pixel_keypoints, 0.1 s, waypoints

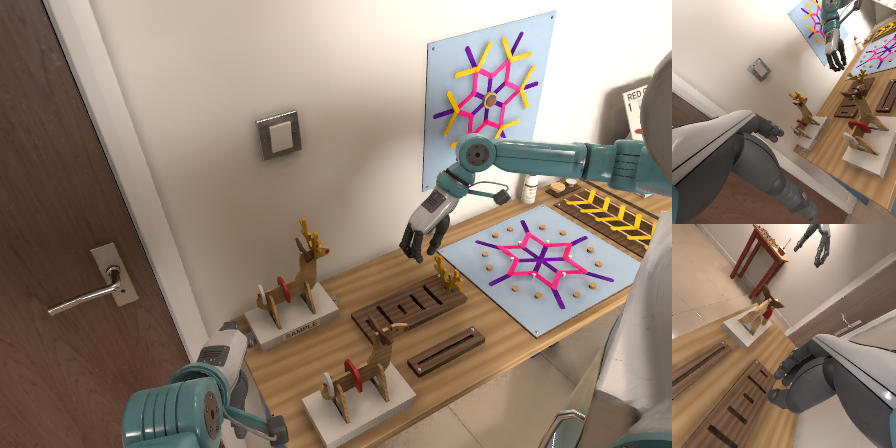R 179 58 978, 2 76 65, -87 33 -36, 16, tips 15 31 124, 22 62 126, 4 63 126. L -125 212 644, 5 62 79, 8 78 -62, 96, tips 15 12 123, 21 -106 124, 4 -106 125. Base. Camera 833, -7 -80 -60

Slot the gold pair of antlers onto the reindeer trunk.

R607460566608519562591530561t500500500i500500500m500500500 L385679501404802501408674501 B500500500
